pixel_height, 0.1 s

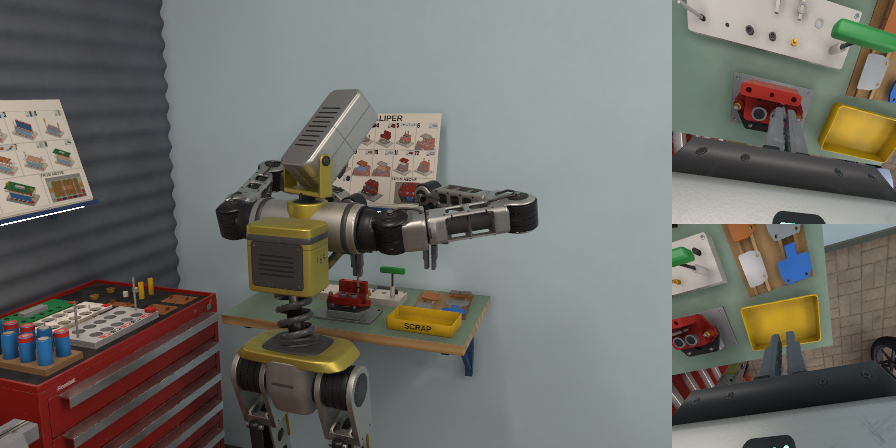R 257 470 1743, 5 99 13, 93 0 -37, 9. L 58 520 1860, 6 99 13, 93 0 -38, 4. Base. Camera 651, 0 20 98, 100 1 0

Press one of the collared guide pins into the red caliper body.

R429264181500500500501 L357272128500500500496 B500500500
